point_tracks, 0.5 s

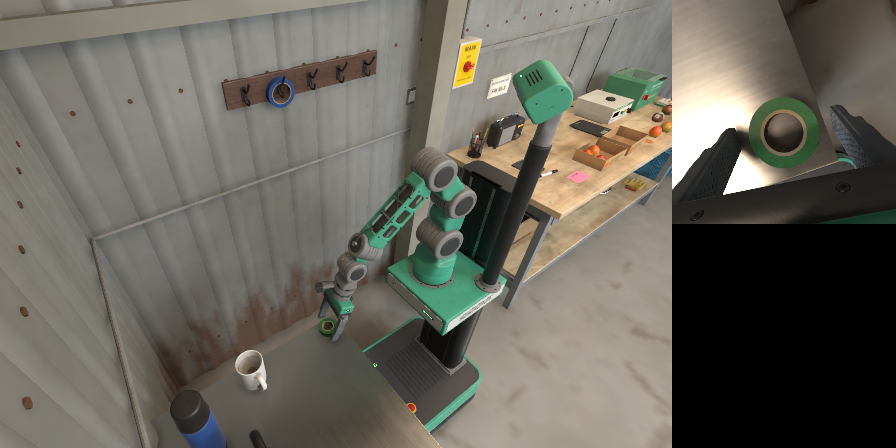R -27 345 1238, -28 83 49, -45 -56 69, 88. Camera 1075, -1 -77 -64
0: (337.3, 299.2, 1.179)
1: (334.2, 337.3, 1.201)
2: (320.5, 313.2, 1.275)

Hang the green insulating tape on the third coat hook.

0: (337.4, 299.1, 1.179)
1: (330.6, 330.8, 1.219)
2: (323.8, 318.9, 1.256)
